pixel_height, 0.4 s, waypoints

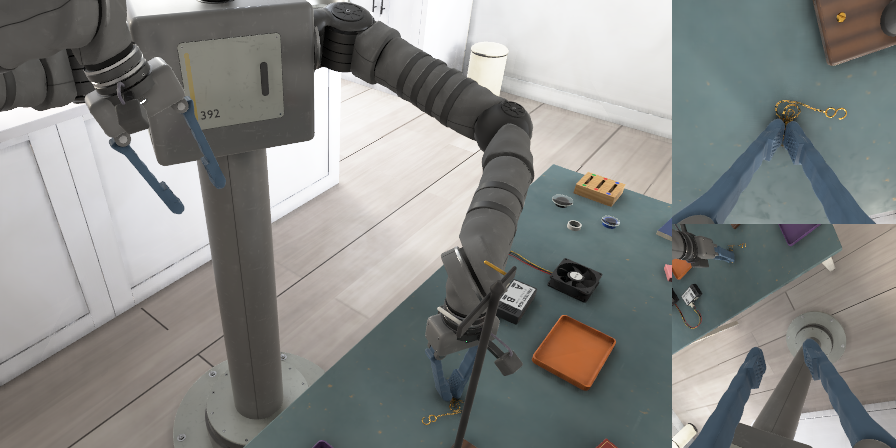R -181 379 605, 32 94 11, -81 34 -48, 46. L 194 734 563, 0 100 0, -93 0 -36, 1. Camera 746, 1 58 81, 100 -1 0

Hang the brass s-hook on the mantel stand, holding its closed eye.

R205199352504506497500 L446383019500500500499
